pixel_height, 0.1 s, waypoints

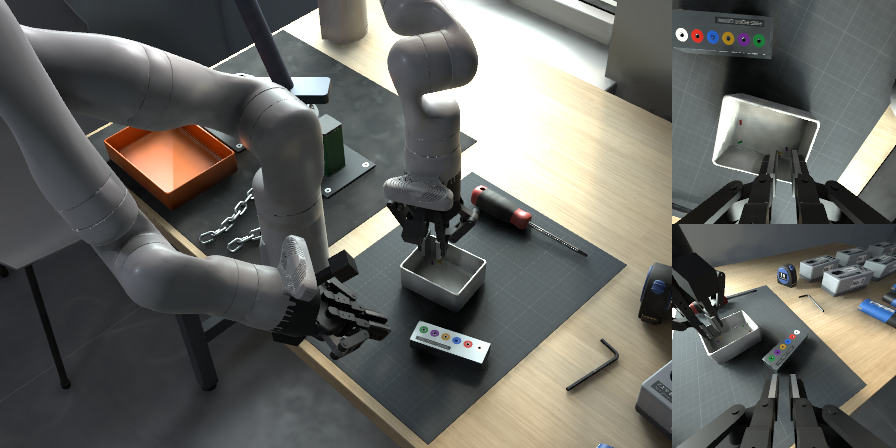R -27 892 705, 76 62 19, 22 3 -98, 11. L 67 919 871, 0 100 0, -93 0 38, 14. Camera 981, -6 71 71, 100 8 0

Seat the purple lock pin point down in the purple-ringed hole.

R369323088 L430253033500499500494
